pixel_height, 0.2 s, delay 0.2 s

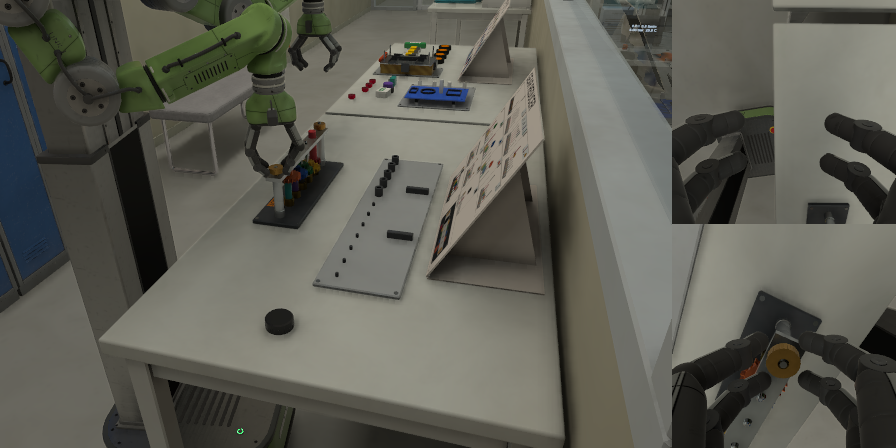R -129 422 987, 0 100 0, -98 0 -18, 23, tips 19 -19 146, 18 20 146, -18 19 146, -18 -19 146. L -67 374 1573, 0 100 0, 95 0 -30, 59, tips 18 38 138, 18 -37 138, -18 -38 138, -18 38 138. Base. Camera 544, -1 49 87, 100 3 0

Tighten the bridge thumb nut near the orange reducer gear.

R274165122500398500487t500504499i500494499m500494499r500506499 L315067170500500500501t500501500i500500500m500500500r500500500 B500500500
